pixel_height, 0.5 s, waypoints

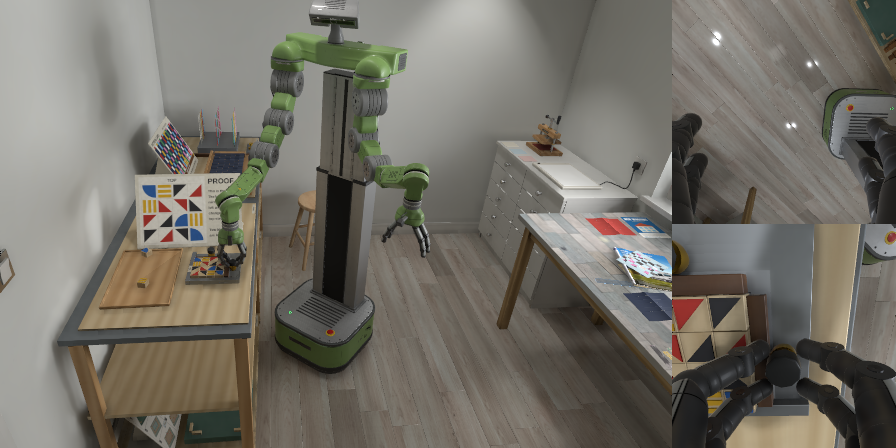R -340 1034 1462, 0 100 0, 99 0 12, 20, tips 18 -18 147, 18 18 147, -18 18 147, -18 -18 147. L 285 850 1346, 0 100 0, -83 0 55, 126, tips 18 74 147, 18 -74 147, -18 -74 147, -18 74 147. Base. Camera 1094, 3 50 86, 100 -5 0

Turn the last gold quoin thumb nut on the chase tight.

R232260060500363500501t500500500i500500500m500500500r500500500 L405243244
